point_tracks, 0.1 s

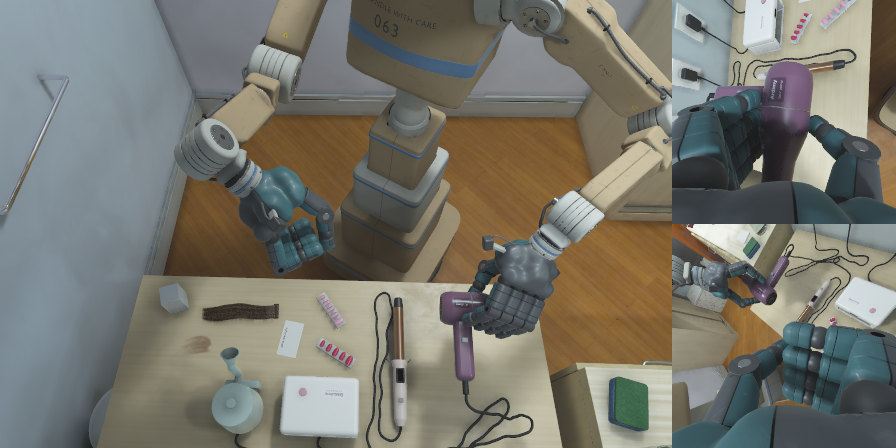R -23 30 825, 65 53 54, -71 69 17, 0, tips 0 0 181, 43 9 145, 14 9 145, -14 9 145, -43 9 145. L 313 179 958, -46 72 51, -2 -59 81, 63, tips 0 46 179, 43 -42 184, 14 -42 184, -14 -42 184, -43 -42 184. Camera 1949, -3 -49 -87
0: (275.2, 202.6, 0.760)
1: (326.1, 235.3, 0.824)
2: (318.4, 242.8, 0.827)
3: (0.000, 0.000, 0.181)
4: (0.043, 0.009, 0.145)
5: (0.014, 0.009, 0.145)
6: (-0.014, 0.009, 0.145)
7: (-0.043, 0.009, 0.145)
10: (519.5, 269.0, 0.896)
11: (476.2, 292.9, 0.991)
12: (487.3, 321.6, 0.924)
13: (0.000, 0.046, 0.179)
14: (0.043, -0.042, 0.184)
15: (0.014, -0.042, 0.184)
16: (-0.014, -0.042, 0.184)
17: (-0.043, -0.042, 0.184)

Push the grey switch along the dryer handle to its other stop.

0: (274.9, 202.5, 0.760)
1: (325.9, 235.2, 0.824)
2: (318.2, 242.6, 0.827)
3: (0.000, -0.001, 0.181)
10: (515.7, 284.3, 0.933)
11: (474.1, 306.9, 1.023)
12: (483.8, 331.0, 0.970)
13: (0.000, 0.016, 0.172)
14: (0.043, -0.029, 0.181)
15: (0.014, -0.031, 0.181)
16: (-0.014, -0.031, 0.181)
17: (-0.043, -0.029, 0.181)
